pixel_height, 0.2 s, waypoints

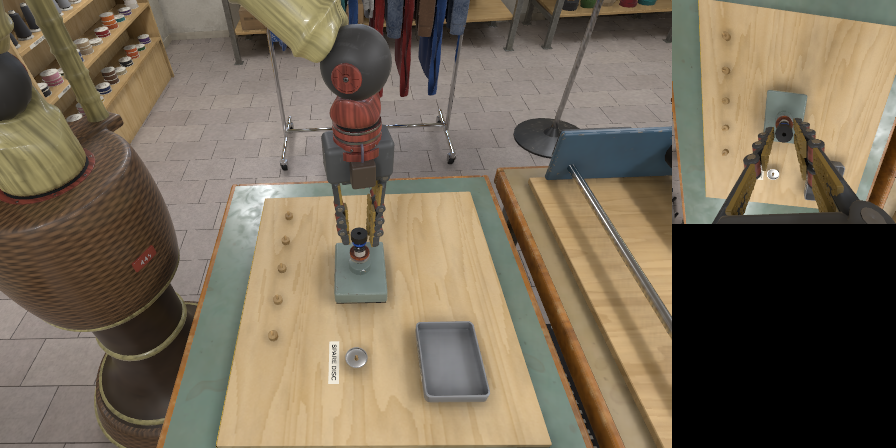R 9 490 471, 0 100 0, 99 0 15, 31. Camera 623, -4 71 71, 100 6 0

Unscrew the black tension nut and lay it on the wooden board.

R358229133500500500484
